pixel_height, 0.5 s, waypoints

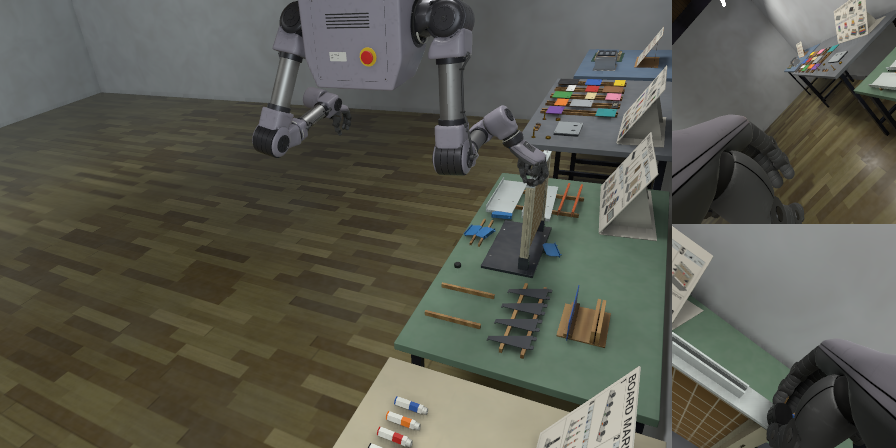R 547 754 1519, 0 100 1, 87 1 -49, 17, tips 14 31 124, 22 63 125, 5 63 125, -12 43 56, -28 40 51. L -44 660 1913, 3 96 28, -58 24 -78, 25, tips 15 -27 124, 22 -67 125, 5 -66 125, -11 -40 66, -27 -38 59. Base. Camera 1095, -5 49 87, 99 10 0

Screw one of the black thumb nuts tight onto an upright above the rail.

R530179342499550500503t500499500i500502500m500501500r500500500l500499501 L342129435500500500501t500500500i500499500m500500500r500500500l500500500 B500500500
